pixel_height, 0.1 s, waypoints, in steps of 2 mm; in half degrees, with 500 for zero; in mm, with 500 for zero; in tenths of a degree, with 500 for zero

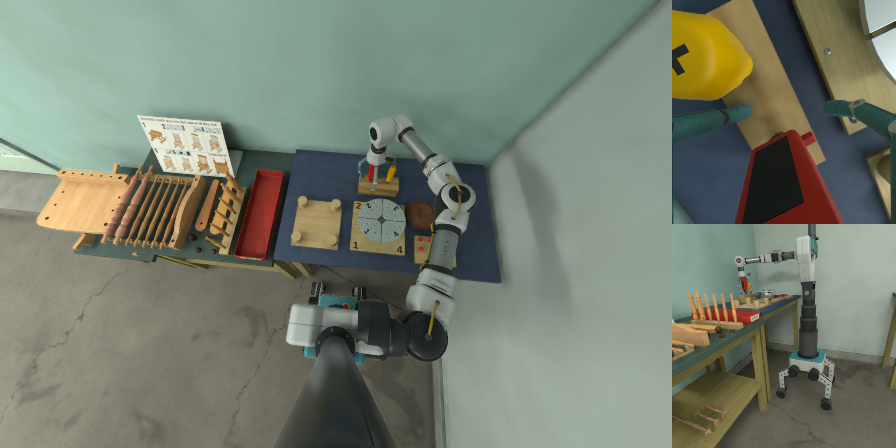R 168 924 577, 2 99 -10, -88 -3 -48, 83, tips 0 -44 199, 44 27 201, -42 24 200. Base. Camera 1850, 0 93 36, 100 0 0

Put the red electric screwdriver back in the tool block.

R371179466500500500498t500499500i494496498m496502499 B500500500
